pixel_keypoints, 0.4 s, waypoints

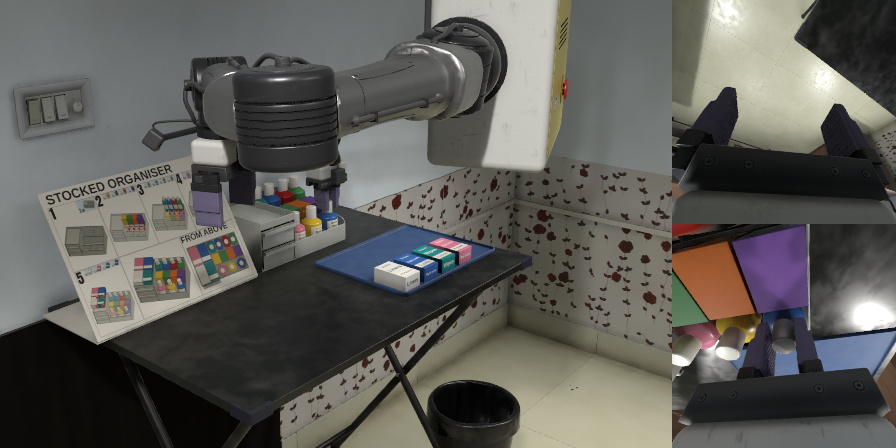R -22 -52 2040, 1 95 32, 66 -25 71, 24. L -155 -25 1168, 1 94 33, 32 -31 89, 94. Base. Camera 1467, -1 -94 -33

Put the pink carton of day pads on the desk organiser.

R489397500482471497498463503 L386348500407455500373490500 B500500500
